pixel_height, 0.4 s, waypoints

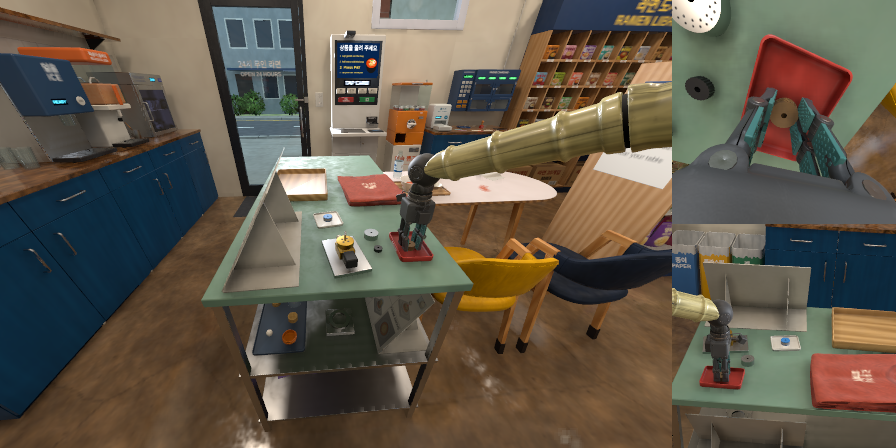R 234 414 581, 0 100 0, 99 0 15, 30. Camera 441, 0 51 86, 100 0 0

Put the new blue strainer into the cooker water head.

R409240030500500500512
